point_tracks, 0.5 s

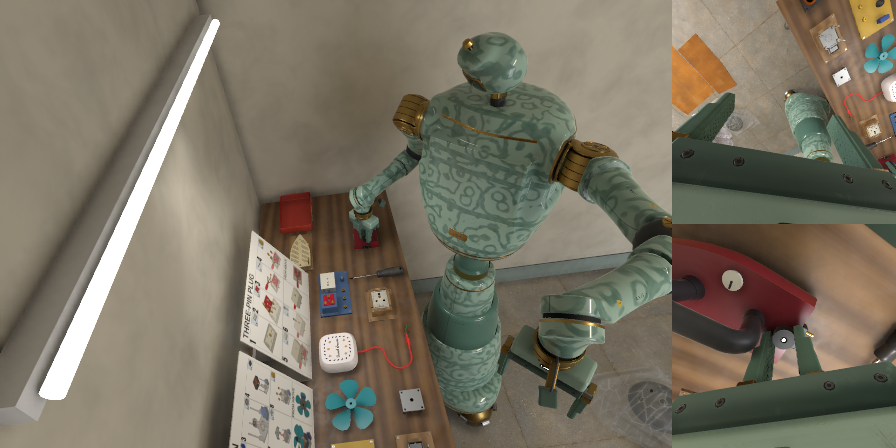R 115 52 1594, 11 71 69, 71 43 -56, 24. L 347 283 706, 10 73 68, -74 -40 54, 110. Base. Camera 2037, -11 -73 -68
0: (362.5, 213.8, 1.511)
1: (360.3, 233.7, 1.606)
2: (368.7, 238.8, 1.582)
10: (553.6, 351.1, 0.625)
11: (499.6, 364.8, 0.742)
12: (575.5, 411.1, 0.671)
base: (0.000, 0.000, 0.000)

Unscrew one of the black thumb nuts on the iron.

0: (362.5, 215.0, 1.514)
1: (361.7, 237.5, 1.598)
2: (366.9, 237.1, 1.597)
10: (552.5, 351.0, 0.626)
11: (498.8, 364.8, 0.742)
12: (574.6, 411.0, 0.672)
